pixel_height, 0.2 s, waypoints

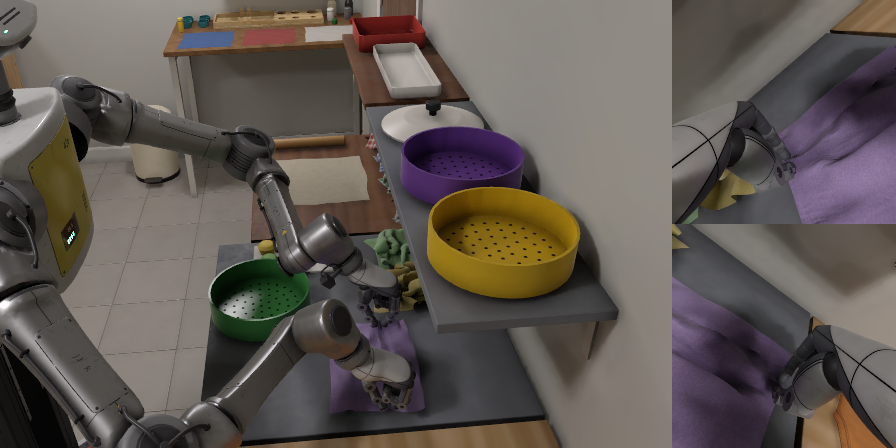R 72 904 817, 0 100 0, 100 0 1, 0, tips 17 40 132, 18 62 134, 7 47 70, -11 44 63. L 67 904 1041, 0 100 0, -100 0 0, 0, tips 17 -41 132, 18 -61 133, 7 -48 68, -11 -45 61. Base. Camera 919, -1 54 84, 100 3 0

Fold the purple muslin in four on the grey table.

R388403013500500500501t499502500i500497499m500501498r500501498 L379321013500500500500t500496499i501503499m500500500r500500500 B500500500
